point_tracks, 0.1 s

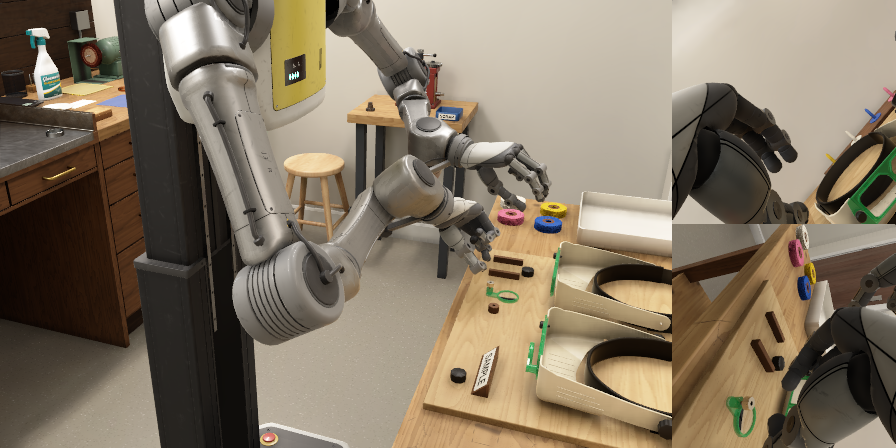R 260 69 1156, 58 81 11, 41 -40 82, 12, tips 16 31 122, 18 71 124, 7 47 80, -11 43 71. L 358 -47 1234, 65 76 2, -49 40 78, 36, tips 14 -25 134, 25 -77 135, 7 -77 135, -11 -43 71. Base. Camera 1466, 0 -91 -40
0: (446.2, 206.7, 1.143)
1: (482.9, 267.0, 1.142)
2: (487.0, 258.7, 1.169)
3: (0.016, 0.031, 0.122)
4: (0.018, 0.071, 0.124)
5: (0.007, 0.047, 0.080)
6: (-0.011, 0.043, 0.071)
10: (486.5, 148.3, 1.232)
11: (517.7, 204.1, 1.256)
12: (539.2, 191.2, 1.212)
13: (0.014, -0.025, 0.134)
14: (0.025, -0.077, 0.135)
15: (0.007, -0.077, 0.135)
16: (-0.011, -0.043, 0.071)
base: (0.000, 0.000, 0.000)

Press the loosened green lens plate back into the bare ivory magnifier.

0: (444.4, 207.5, 1.147)
1: (483.2, 266.3, 1.146)
2: (486.3, 258.2, 1.174)
4: (0.017, 0.071, 0.123)
6: (-0.011, 0.043, 0.072)
10: (486.3, 148.2, 1.232)
11: (517.5, 204.1, 1.256)
12: (539.0, 191.1, 1.212)
13: (0.014, -0.024, 0.134)
16: (-0.011, -0.044, 0.071)
